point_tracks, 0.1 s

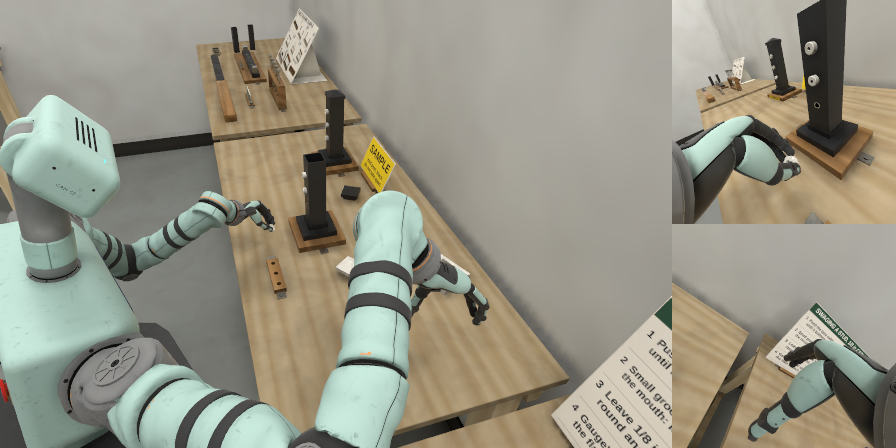R 159 134 671, 0 79 62, 100 2 -1, 81, tips 13 -10 103, 18 89 104, 3 90 105. L -180 3 1225, 56 62 56, -4 69 -72, 10, tips 13 -28 105, 18 -50 105, 3 -52 106. Base. Camera 850, 1 -79 -61
0: (454.7, 252.8, 0.597)
1: (407.4, 311.9, 0.671)
2: (474.8, 313.2, 0.670)
3: (0.013, -0.010, 0.103)
4: (0.018, 0.089, 0.104)
5: (0.003, 0.090, 0.105)
10: (239.4, 195.7, 1.159)
11: (268.2, 228.0, 1.215)
12: (269.8, 220.5, 1.236)
13: (0.013, -0.028, 0.105)
14: (0.018, -0.050, 0.105)
15: (0.003, -0.052, 0.106)
base: (0.000, 0.000, 0.000)

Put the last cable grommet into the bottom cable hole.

0: (454.6, 252.7, 0.597)
1: (407.5, 311.9, 0.672)
2: (474.8, 313.2, 0.670)
10: (238.2, 196.7, 1.171)
11: (272.3, 223.1, 1.227)
12: (272.9, 218.0, 1.241)
13: (0.013, -0.042, 0.100)
14: (0.017, -0.044, 0.103)
15: (0.004, -0.045, 0.103)
